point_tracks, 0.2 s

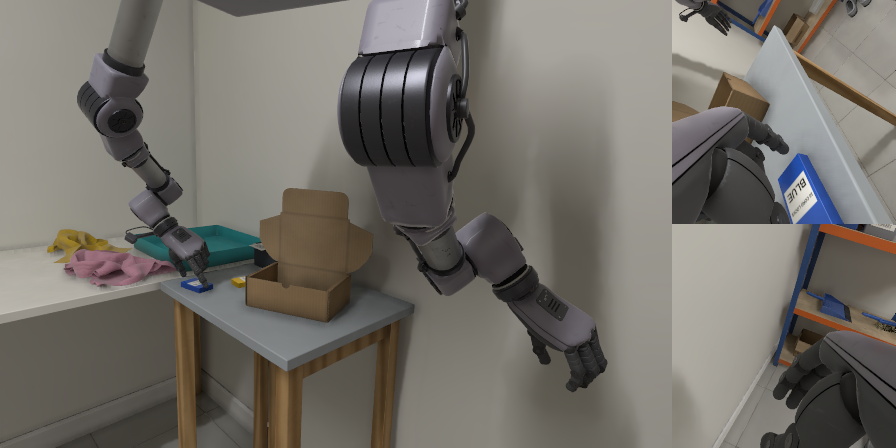R 342 209 610, 21 88 43, 73 15 -67, 31, tips 15 24 124, 23 70 125, 5 70 125, -13 70 121, -33 71 109. L -377 141 1082, 19 85 49, -83 -13 55, 62, tips 15 6 125, 25 -98 126, 5 -43 74, -11 -40 66, -27 -38 59. Base. Camera 391, 4 -98 -19
0: (564.0, 297.8, 0.558)
1: (542.9, 355.2, 0.627)
2: (580.5, 368.2, 0.592)
3: (0.015, 0.024, 0.124)
4: (0.023, 0.070, 0.125)
5: (0.005, 0.070, 0.125)
6: (-0.013, 0.070, 0.121)
7: (-0.033, 0.071, 0.109)
10: (177.3, 238.4, 1.023)
11: (184.6, 272.7, 1.104)
12: (204.1, 279.0, 1.059)
13: (0.015, 0.006, 0.125)
14: (0.025, -0.098, 0.126)
15: (0.005, -0.043, 0.074)
16: (-0.011, -0.040, 0.066)
17: (-0.027, -0.038, 0.059)
base: (0.000, 0.000, 0.000)

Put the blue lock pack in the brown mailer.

0: (564.1, 297.8, 0.558)
1: (542.9, 355.2, 0.627)
2: (580.5, 368.2, 0.593)
7: (-0.033, 0.070, 0.109)
10: (179.8, 243.2, 1.031)
11: (186.7, 276.9, 1.111)
12: (206.0, 283.4, 1.067)
13: (0.015, 0.004, 0.125)
14: (0.025, -0.096, 0.127)
